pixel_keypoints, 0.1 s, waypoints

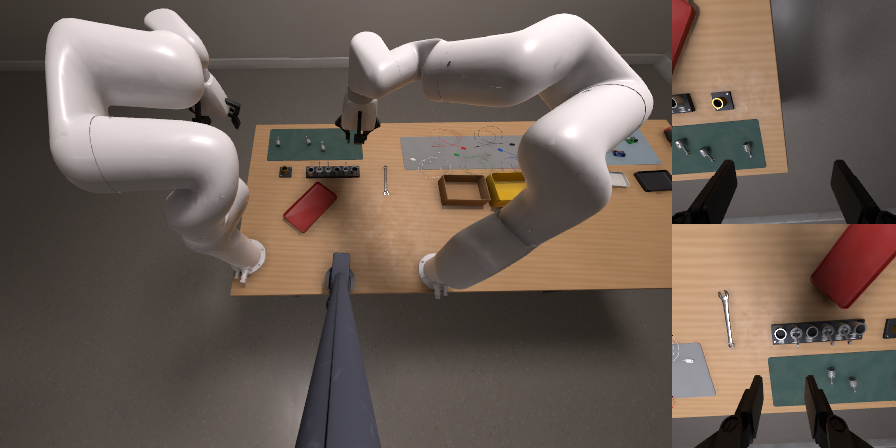R 68 -294 744, 0 38 93, -100 -5 2, 43. L -370 -330 728, 0 37 93, -100 -7 3, 89. Camera 783, 0 -37 -93

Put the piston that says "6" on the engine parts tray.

R490341571498382561485381561 L366296500370346500402349500
